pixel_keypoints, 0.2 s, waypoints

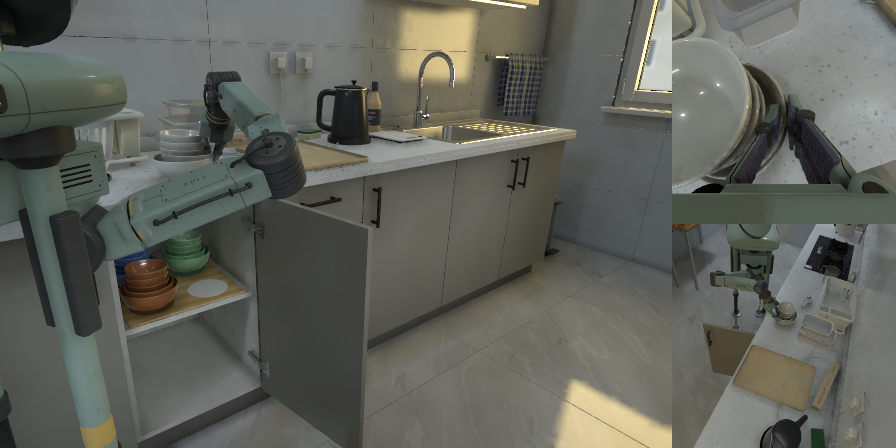R -342 -189 1260, -33 54 78, 94 9 34, 9. Base. Camera 1150, 2 -94 -34

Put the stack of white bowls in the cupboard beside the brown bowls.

R381349501372395502380396499 B500500500
